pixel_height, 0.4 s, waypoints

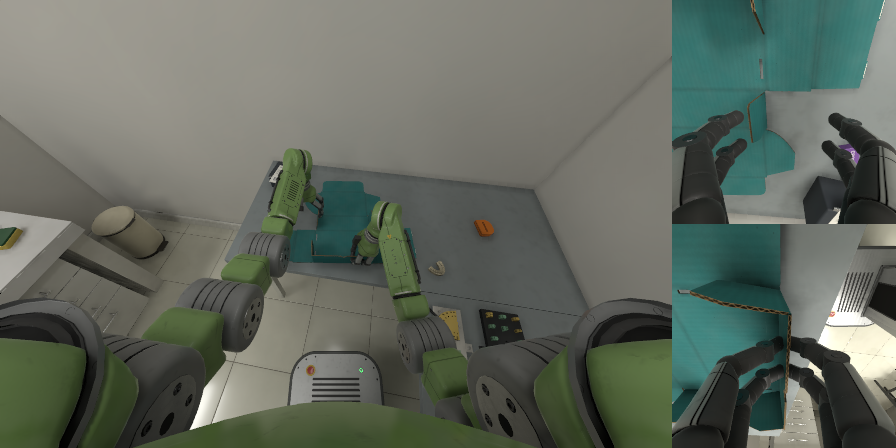R 78 732 364, -24 97 0, 2 0 -100, 0, tips 19 -5 145, 18 7 146, -18 7 145, -18 -5 145. L -117 701 554, 0 100 5, -100 0 4, 95, tips 18 58 147, 18 -53 147, -18 -53 147, -18 55 147. Base. Head 0 55. Camera 795, 0 82 57, 100 0 0

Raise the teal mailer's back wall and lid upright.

R356256053500506500501t500527482i500459470m500462472r500537473 L314213091495500500472t500488500i500519500m500519500r500481500 B500500500
